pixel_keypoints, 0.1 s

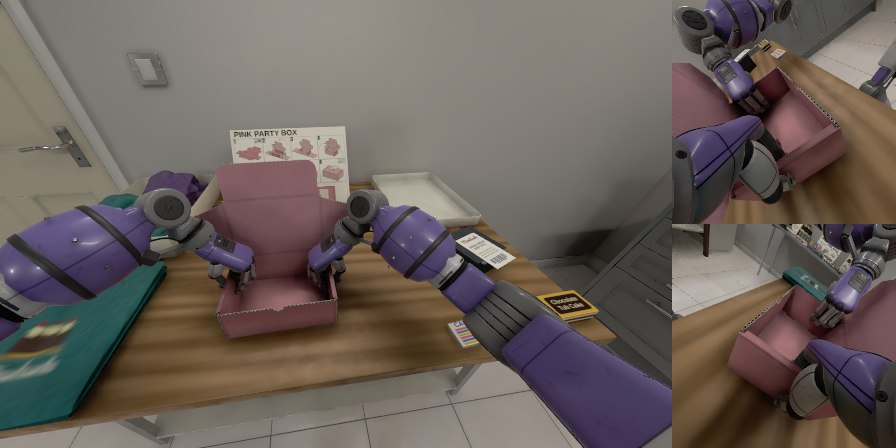R -16 147 549, 10 80 60, -98 18 -8, 5, tips 15 37 123, 20 57 125, 4 57 124, -12 57 121. L -225 144 508, -15 81 57, -98 -3 -21, 3, tips 16 -30 122, 21 -48 124, 5 -49 123, -12 -49 120. Base. Camera 463, 0 -81 -59

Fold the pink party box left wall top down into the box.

R487534507499586507486589506t500499500i500501500m500501500r500502500 L391540510396599511403597507t504467484i497521489m500508496r500502499 B500500500
